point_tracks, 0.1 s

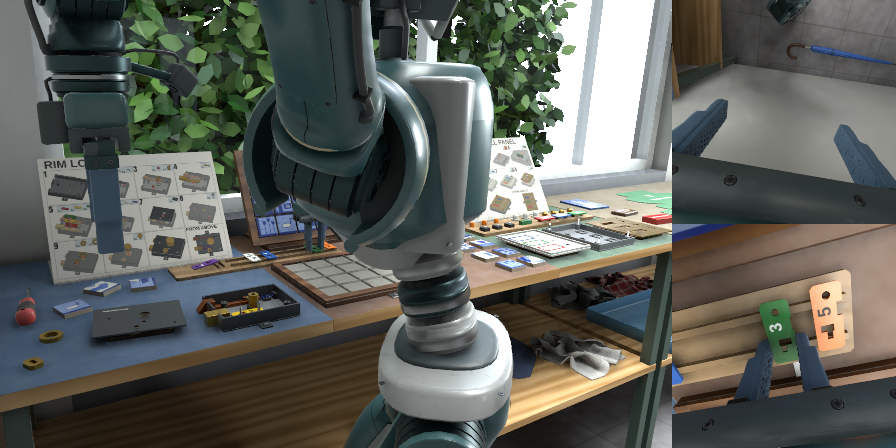R -57 58 1479, -2 97 26, 86 -12 50, 25. L -219 -1 523, -1 97 25, 43 23 -87, 110. Base. Camera 452, 2 -97 -25
0: (314.3, 200.9, 1.448)
1: (306.5, 245.7, 1.467)
2: (321.3, 243.4, 1.490)
10: (91.4, 92.0, 0.493)
11: (109.7, 239.3, 0.467)
12: (100.1, 207.7, 0.580)
base: (0.000, 0.000, 0.000)

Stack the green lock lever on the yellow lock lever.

0: (314.3, 199.3, 1.447)
1: (310.6, 243.5, 1.473)
2: (317.3, 242.4, 1.483)
